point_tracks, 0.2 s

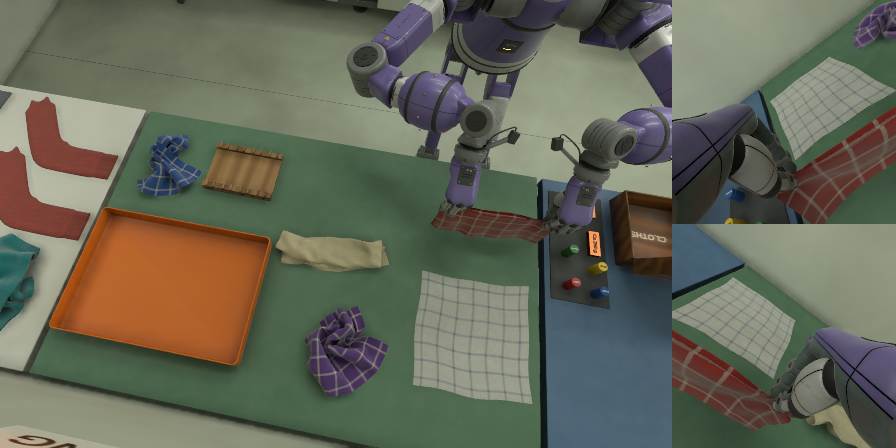R 283 -42 900, -2 37 93, -19 91 -37, 0, tips 14 39 125, 22 51 126, 4 50 125, -12 47 122. L 501 -2 887, -2 38 93, 19 -91 38, 0, tips 16 -37 125, 21 -52 126, 4 -49 126, -13 -47 121. Base. Camera 971, 2 -38 -93
0: (471.5, 181.5, 0.789)
1: (453.8, 201.7, 0.904)
2: (453.2, 209.1, 0.897)
3: (0.014, 0.039, 0.125)
4: (0.022, 0.051, 0.126)
5: (0.004, 0.050, 0.125)
6: (-0.012, 0.047, 0.122)
10: (579.4, 199.9, 0.776)
11: (547.5, 218.3, 0.891)
12: (547.7, 226.0, 0.883)
13: (0.016, -0.037, 0.125)
14: (0.021, -0.052, 0.126)
15: (0.004, -0.049, 0.126)
16: (-0.013, -0.047, 0.121)
base: (0.000, 0.000, 0.000)

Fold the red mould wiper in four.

0: (471.6, 181.3, 0.788)
1: (453.9, 201.6, 0.903)
2: (453.3, 209.2, 0.895)
3: (0.016, 0.050, 0.122)
4: (0.021, 0.043, 0.124)
5: (0.004, 0.048, 0.124)
10: (579.3, 199.9, 0.776)
11: (547.5, 218.3, 0.890)
12: (547.7, 226.0, 0.883)
13: (0.016, -0.048, 0.121)
14: (0.020, -0.044, 0.123)
15: (0.005, -0.045, 0.124)
